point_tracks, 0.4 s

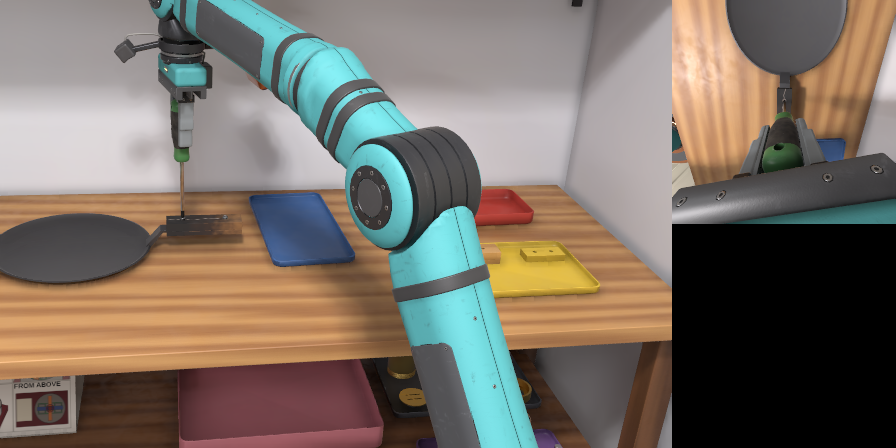R -245 -141 1328, -7 91 41, -42 -40 82, 32. Camera 636, 6 -91 -42
0: (180.7, 59.1, 1.279)
1: (185.2, 139.1, 1.307)
2: (176.5, 129.0, 1.349)

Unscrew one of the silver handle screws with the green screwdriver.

0: (178.4, 59.6, 1.282)
1: (192.4, 135.8, 1.328)
2: (166.6, 133.5, 1.331)
